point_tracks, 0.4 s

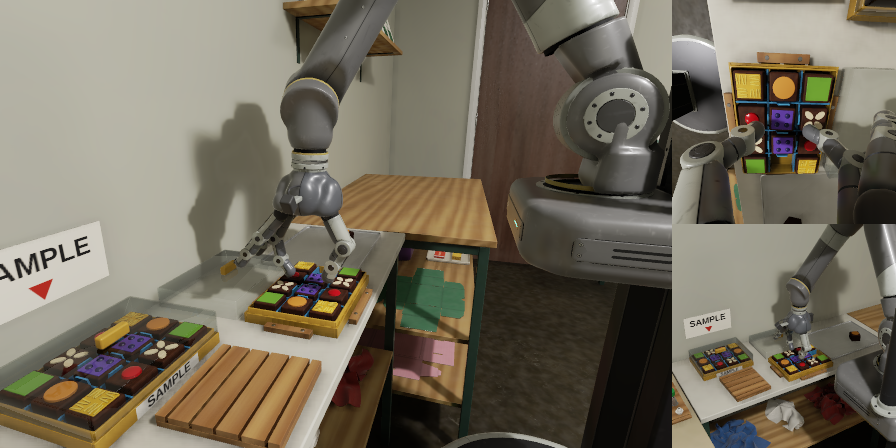R -49 78 668, -4 96 29, -95 -13 30, 51, tips 0 -38 176, 30 117 164, 0 36 178, -30 117 163. Camera 336, 0 -96 -28
0: (308.2, 200.9, 0.633)
1: (326.0, 270.3, 0.658)
2: (289.0, 263.9, 0.679)
3: (0.000, -0.038, 0.176)
4: (0.030, 0.117, 0.164)
5: (0.000, 0.036, 0.178)
6: (-0.030, 0.117, 0.163)

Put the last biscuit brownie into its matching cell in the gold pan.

0: (321.5, 182.8, 0.720)
1: (338.0, 243.2, 0.753)
2: (301.5, 241.4, 0.755)
3: (0.000, -0.040, 0.176)
4: (0.030, 0.125, 0.157)
6: (-0.030, 0.124, 0.158)
